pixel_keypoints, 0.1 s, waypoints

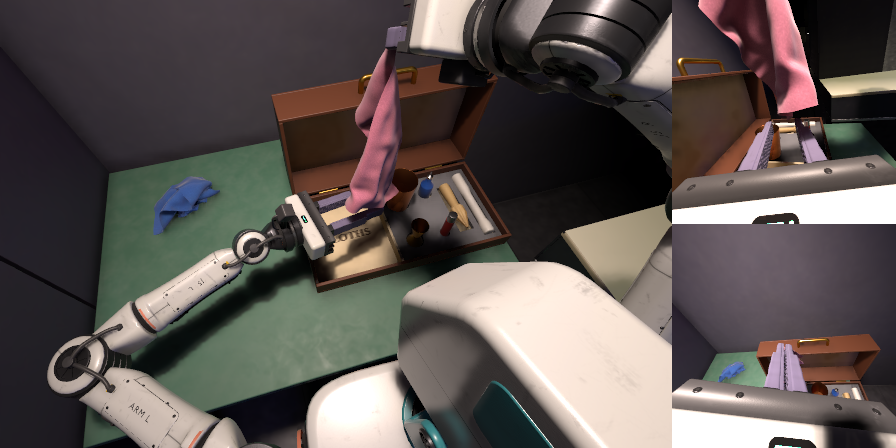R 80 -234 431, -33 -42 85, 94 -5 34, 2. L 72 -46 707, 88 -33 34, 46 75 -47, 40. Base. Camera 1584, -1 -53 -85

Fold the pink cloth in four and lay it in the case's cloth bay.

R621215501553221499571225502 L486491499544479502529449502 B500500500
